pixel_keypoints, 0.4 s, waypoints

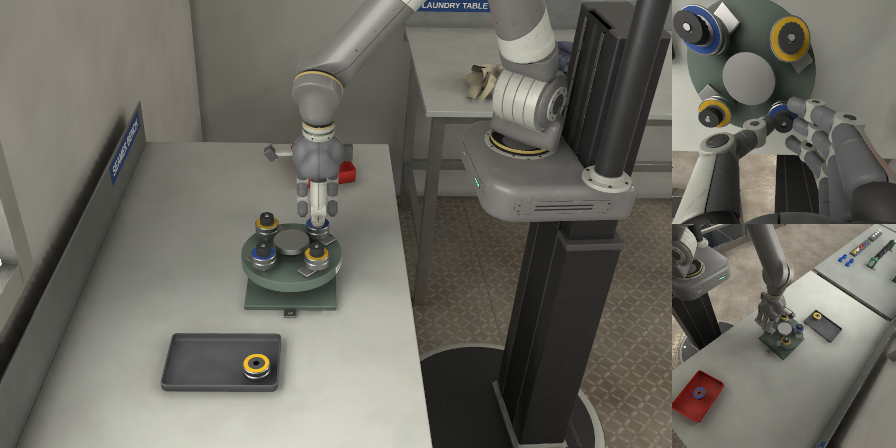R -37 -26 1461, -2 81 59, -4 -59 81, 22, tips 0 -24 176, 30 13 177, 0 21 179, -30 14 176. Camera 949, 2 -82 -57

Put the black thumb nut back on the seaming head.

R479402501475482507487475494t500508498i500501500m500490497r500500501
